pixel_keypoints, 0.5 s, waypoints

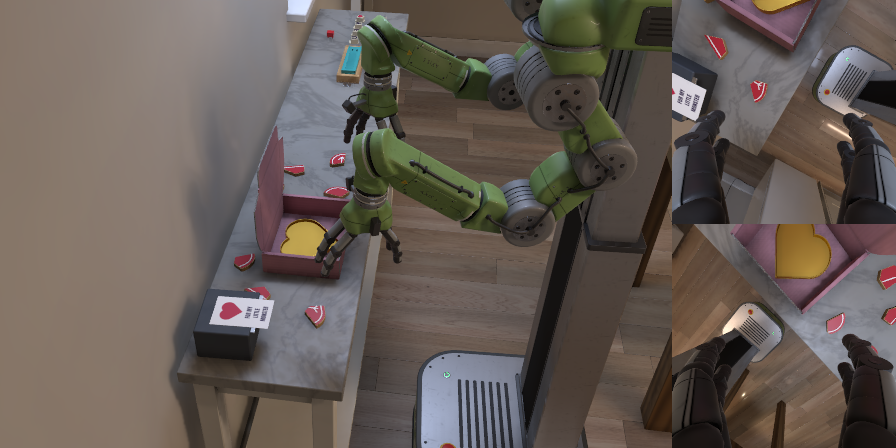R 87 -171 1694, -1 83 56, -64 -44 64, 126, tips 18 -74 147, 18 74 147, -18 74 147, -18 -74 147. L 44 64 1460, -10 73 68, 94 -15 31, 126, tips 18 74 147, 18 -74 147, -18 -74 147, -18 74 147. Base. Camera 1154, 0 -77 -64

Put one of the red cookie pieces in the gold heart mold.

R538334517557425517514387516 L527503520553559518485579519 B501499500
